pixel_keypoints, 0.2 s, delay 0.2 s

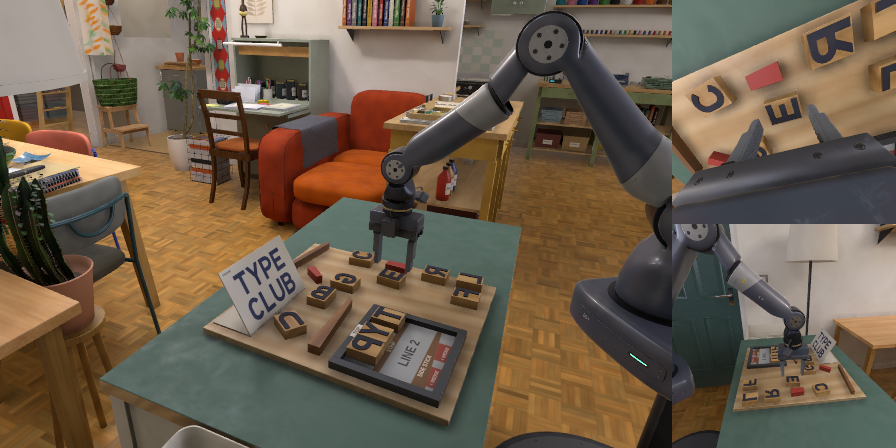R 130 84 1014, -2 92 39, 86 21 -46, 66. Base. Camera 540, 2 -92 -39

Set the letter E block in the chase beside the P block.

R559487503
